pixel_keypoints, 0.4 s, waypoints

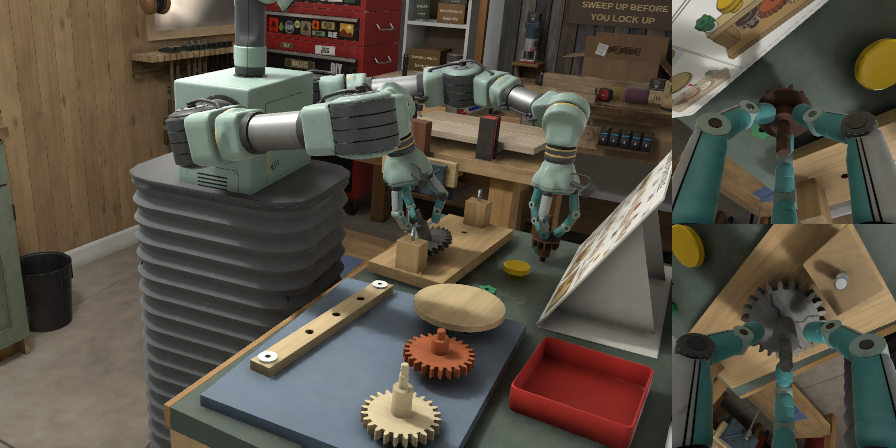R 168 -10 1342, 29 86 41, -92 14 35, 42, tips 0 -29 147, 25 15 147, -25 15 146. L 440 13 1402, -4 94 35, -58 27 -77, 19, tips 0 18 145, 15 -8 146, -16 -8 145. Base. Camera 565, 4 -93 -35

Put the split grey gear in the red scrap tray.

R568422505599501498569500512t500500500i500500500m500500500 L718425500707511504711506496t499478487i481512489m524520481 B500500500
